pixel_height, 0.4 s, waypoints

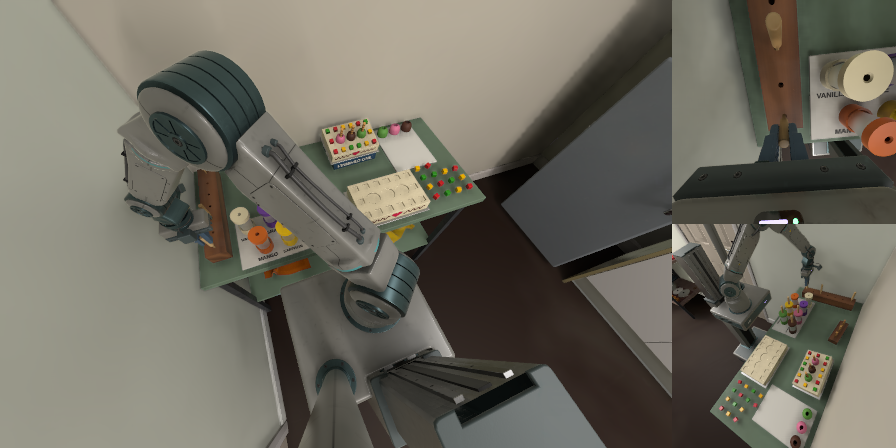R -393 620 285, 1 100 0, 94 -1 33, 13. Base. Camera 733, 0 88 48, 100 0 0

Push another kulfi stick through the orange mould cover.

R201237132500499500495 B500500500
